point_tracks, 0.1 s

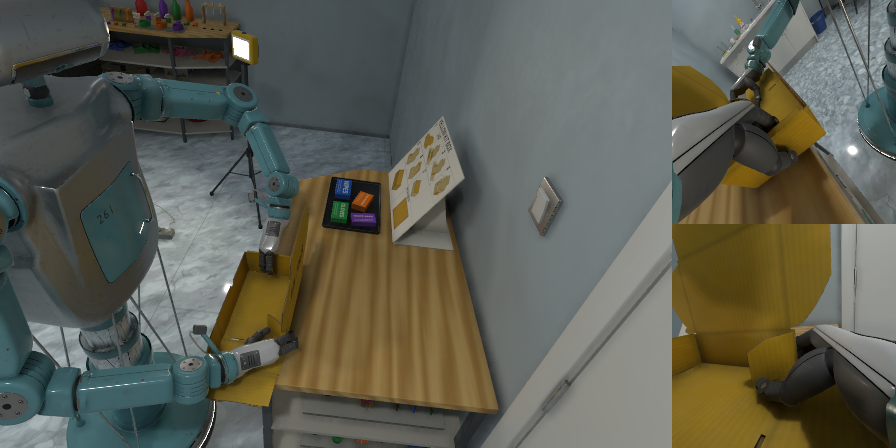R -138 266 951, 24 -5 97, 96 -12 -24, 42, tips 32 22 122, 21 80 125, 5 79 125. L -184 113 1108, -10 78 62, 8 -61 79, 8, tips 17 -39 123, 23 -61 125, 4 -62 123. Base. Camera 818, 9 -78 -62
0: (254.4, 354.7, 0.835)
1: (264.3, 336.8, 0.959)
2: (288.8, 335.4, 0.944)
3: (0.032, 0.022, 0.122)
4: (0.021, 0.080, 0.125)
5: (0.005, 0.079, 0.125)
10: (267.6, 230.4, 1.034)
11: (269.0, 260.6, 1.119)
12: (266.8, 267.7, 1.097)
13: (0.017, -0.039, 0.123)
14: (0.023, -0.061, 0.125)
15: (0.004, -0.062, 0.123)
base: (0.000, 0.000, 0.000)

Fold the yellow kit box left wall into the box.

0: (254.3, 356.7, 0.843)
1: (262.6, 340.2, 0.968)
2: (289.3, 338.4, 0.952)
3: (0.015, 0.014, 0.124)
4: (0.021, 0.077, 0.125)
5: (0.004, 0.078, 0.125)
10: (267.9, 231.8, 1.034)
11: (269.4, 261.5, 1.120)
12: (266.9, 269.4, 1.095)
13: (0.017, -0.037, 0.122)
14: (0.023, -0.064, 0.125)
15: (0.004, -0.066, 0.124)
